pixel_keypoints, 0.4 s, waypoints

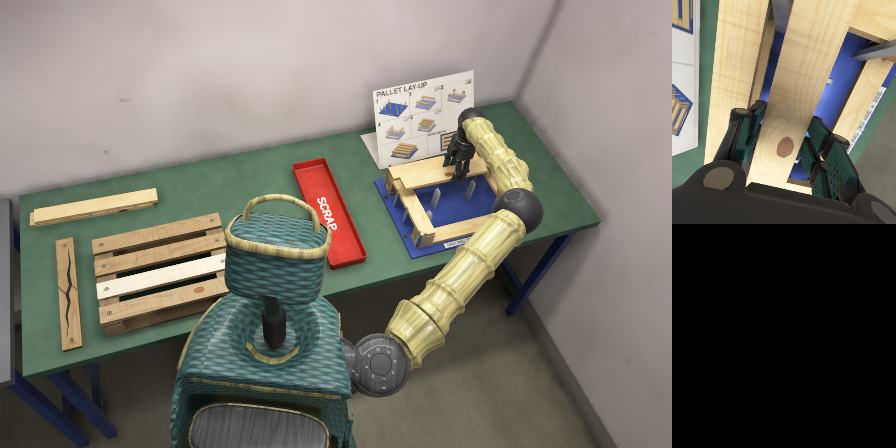R 416 -190 1920, -7 59 81, 32 78 -54, 54. Base. Camera 1568, 7 -58 -81

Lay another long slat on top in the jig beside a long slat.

R623387509610414507618432511 B500500499
